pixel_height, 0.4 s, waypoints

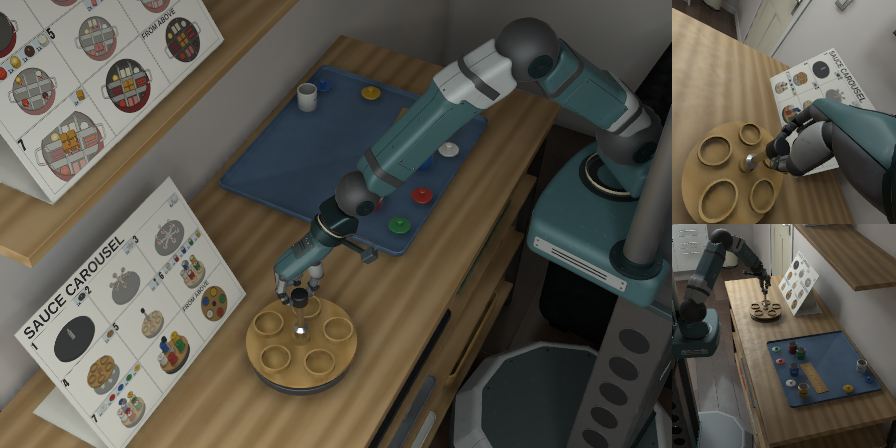R -63 1302 1054, 0 100 0, -95 0 -32, 13, tips 9 26 124, 19 65 125, 7 44 70. Base. Camera 1473, 0 73 69, 100 0 0

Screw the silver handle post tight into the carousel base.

R298295172500502500506t505496500i496506500m500500499 B500500500
